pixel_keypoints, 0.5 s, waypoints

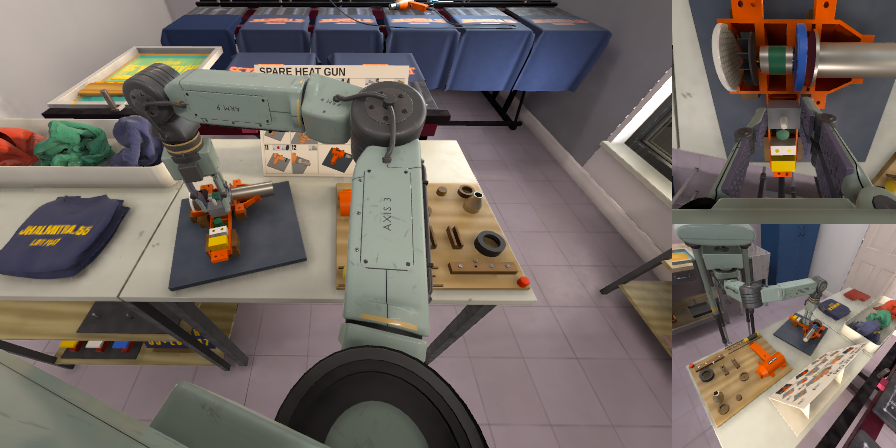R -279 -50 605, 1 64 77, 97 -21 16, 36. Base. Head 20 50. Camera 535, 0 -64 -77

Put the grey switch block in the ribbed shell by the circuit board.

R359413524370477521392471519 B500500500
